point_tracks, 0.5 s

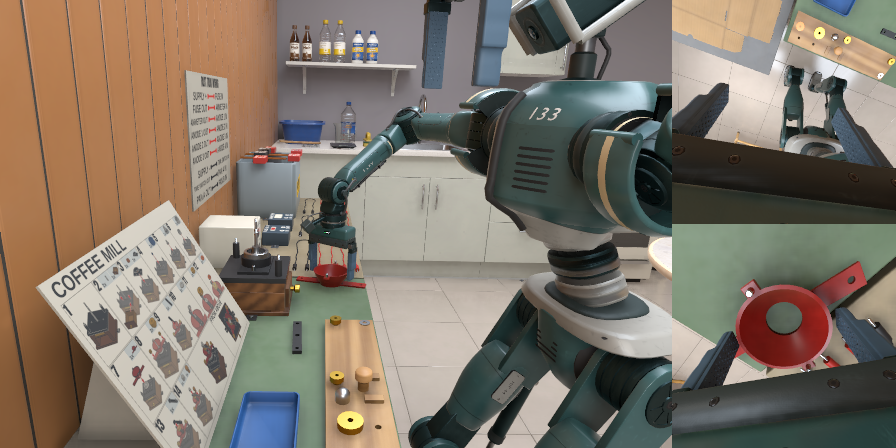R -12 119 1182, -3 97 26, -84 -16 52, 104. L 112 -140 429, -3 96 27, -16 -27 95, 110. Base. Camera 1224, 3 -96 -26
0: (331.7, 224.3, 1.150)
1: (351.1, 274.4, 1.150)
2: (311.1, 264.1, 1.214)
10: (468.4, -71.8, 0.397)
11: (429.9, 76.2, 0.491)
12: (488.1, 69.9, 0.367)
base: (0.000, 0.000, 0.000)

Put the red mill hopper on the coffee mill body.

0: (331.7, 224.3, 1.150)
1: (347.1, 273.4, 1.156)
2: (314.6, 265.0, 1.207)
10: (468.1, -71.5, 0.397)
11: (429.7, 76.3, 0.491)
12: (487.8, 70.1, 0.367)
